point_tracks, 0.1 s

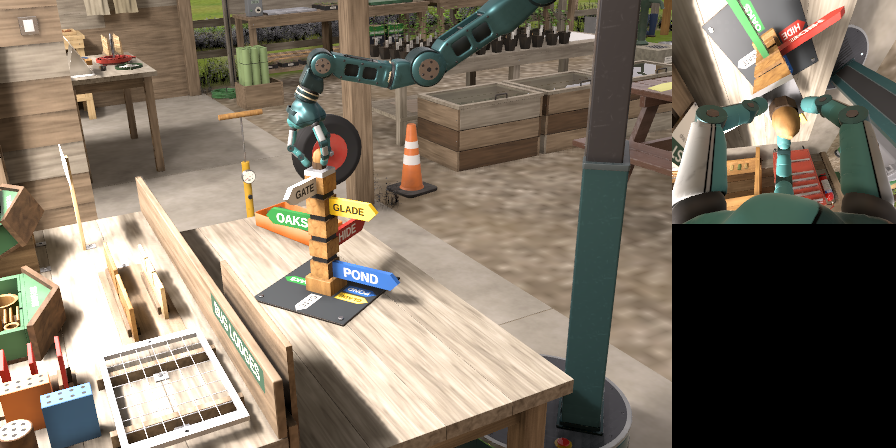R -46 -169 1787, 26 92 30, 97 -23 -13, 46, tips 0 -31 152, 28 16 152, -27 15 152. Base. Camera 892, -5 -93 -38
0: (304.7, 112.7, 1.752)
1: (305.0, 160.8, 1.791)
2: (329.4, 154.7, 1.783)
3: (0.000, -0.031, 0.152)
4: (0.028, 0.016, 0.152)
5: (-0.027, 0.015, 0.152)
base: (0.000, 0.000, 0.000)

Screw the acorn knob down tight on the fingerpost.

0: (304.8, 112.8, 1.752)
1: (305.2, 160.8, 1.792)
2: (329.5, 154.7, 1.784)
4: (0.027, 0.016, 0.152)
5: (-0.026, 0.015, 0.152)
